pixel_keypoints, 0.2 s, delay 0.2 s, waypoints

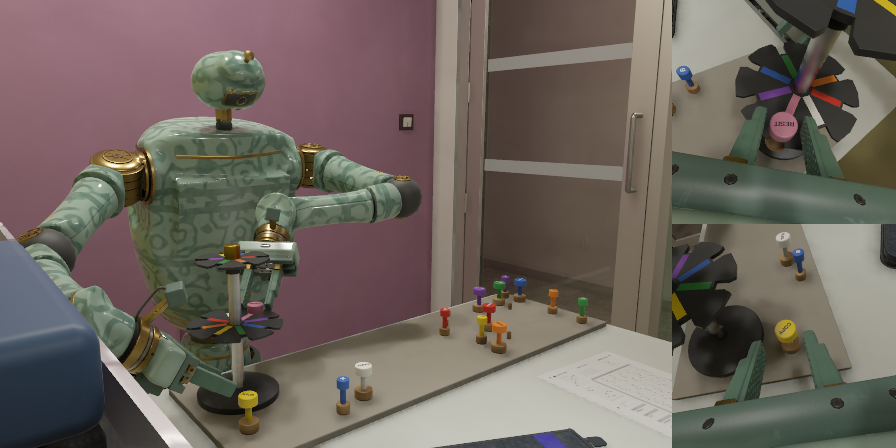R -165 220 793, 66 49 57, 59 14 -80, 40. L -139 134 977, -12 73 -67, -99 -2 16, 36. Base. Camera 458, -1 -98 -18

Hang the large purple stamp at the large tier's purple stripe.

R310686499374721499392744499 L449515534421589537453590536 B500500500
